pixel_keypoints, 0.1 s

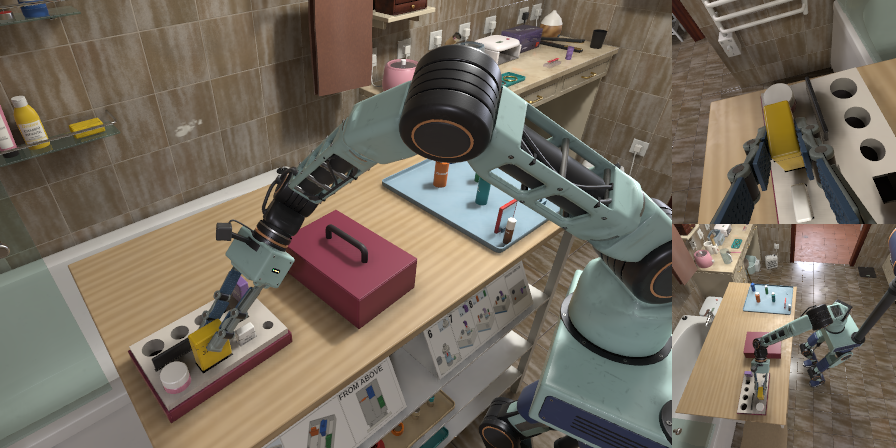R -208 185 776, -52 85 4, -66 -43 62, 27. Base. Camera 706, -3 -80 -60

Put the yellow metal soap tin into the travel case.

R415575504384673507373653501
